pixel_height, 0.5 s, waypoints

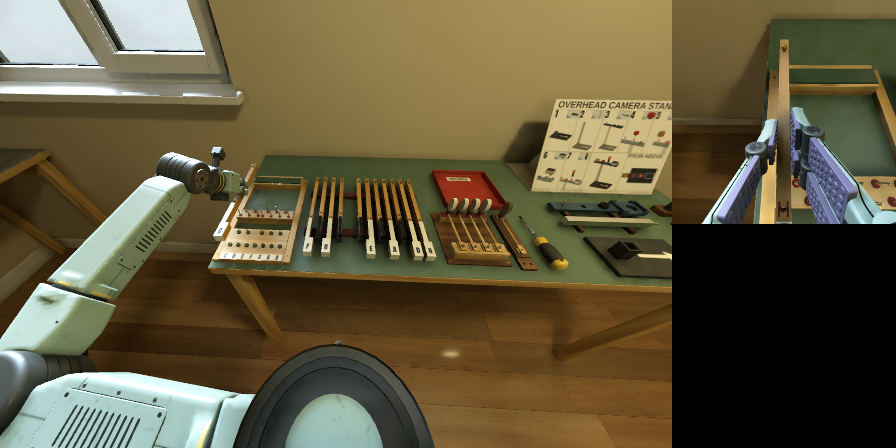R -295 426 557, 2 69 72, 100 1 -4, 12. Camera 517, 0 73 69, 100 0 0

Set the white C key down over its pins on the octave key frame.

R240187089500500500495
